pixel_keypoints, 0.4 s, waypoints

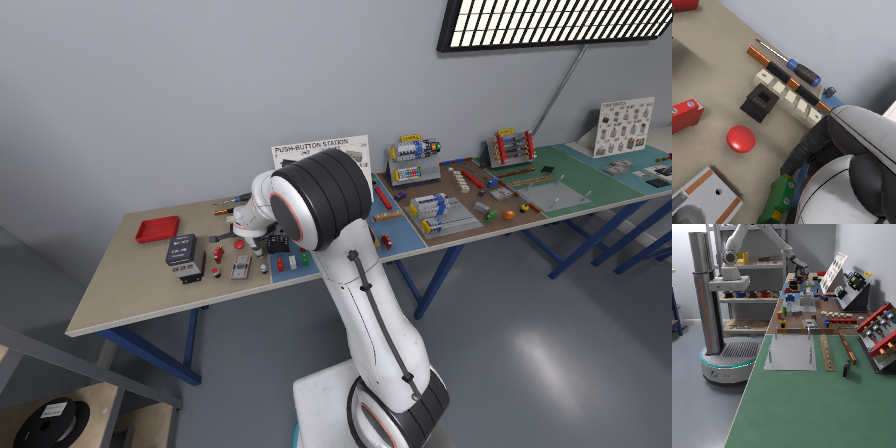R -290 85 913, 0 70 71, -30 -68 67, 40, tips 22 24 176, 22 109 178, 8 61 106, -14 57 94, -30 55 85. Base. Head -19 45. Camera 1587, 0 -71 -71

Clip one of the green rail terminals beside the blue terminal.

R416499500425542496423521504t500500500i500500500m500500500r500500500l500500500 B500500500 E501500
